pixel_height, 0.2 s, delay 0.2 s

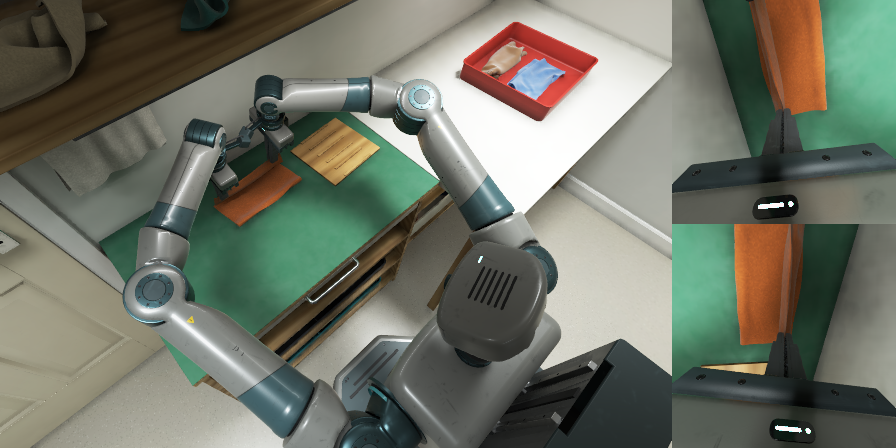R -184 832 740, -13 98 15, -66 -20 73, 3. L -310 832 607, -14 98 15, 66 21 -73, 2. Base. Camera 903, 0 85 52, 100 0 0

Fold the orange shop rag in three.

R277163061490500490503 L228201060489500490501 B500500500
